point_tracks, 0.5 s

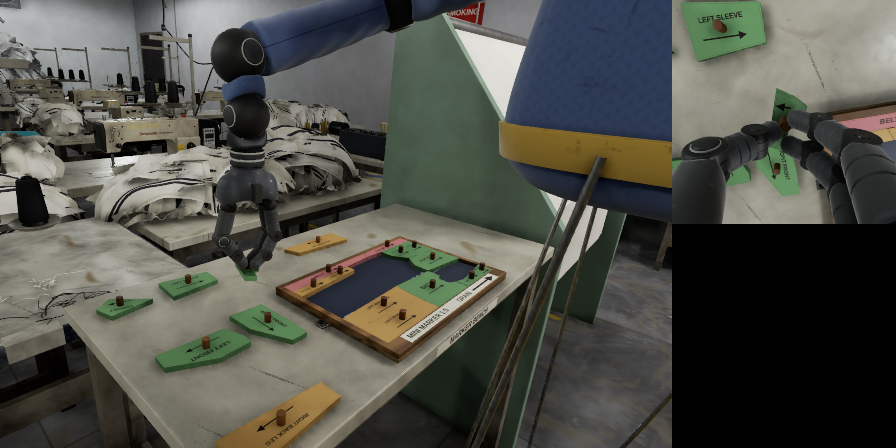R -167 64 796, -6 94 33, 83 -14 54, 1, tips 0 -14 176, 15 13 179, -15 7 177. Base. Camera 427, 5 -94 -33
0: (246.9, 195.9, 0.756)
1: (242.2, 257.3, 0.790)
2: (252.8, 255.4, 0.802)
3: (0.000, -0.014, 0.176)
4: (0.015, 0.013, 0.179)
5: (-0.015, 0.007, 0.177)
base: (0.000, 0.000, 0.000)

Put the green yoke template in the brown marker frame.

0: (278.1, 195.1, 0.773)
1: (272.7, 254.6, 0.811)
2: (283.0, 254.2, 0.815)
3: (0.000, -0.011, 0.175)
4: (0.015, 0.009, 0.178)
